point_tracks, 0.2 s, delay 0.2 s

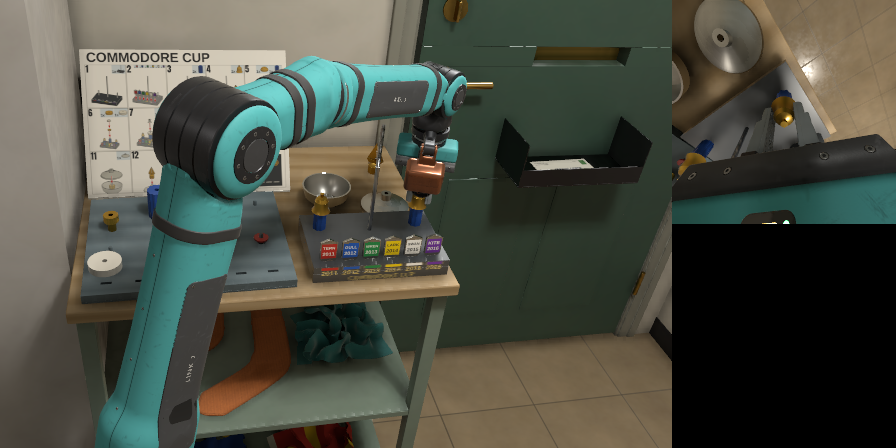R 163 -56 1358, -8 82 57, 98 15 -8, 26. Camera 1590, 8 -82 -57
0: (427.6, 140.2, 1.290)
1: (406.4, 192.7, 1.360)
2: (429.7, 196.2, 1.356)

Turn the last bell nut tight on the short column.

0: (427.4, 140.2, 1.289)
1: (403.8, 196.7, 1.346)
2: (431.4, 192.7, 1.367)
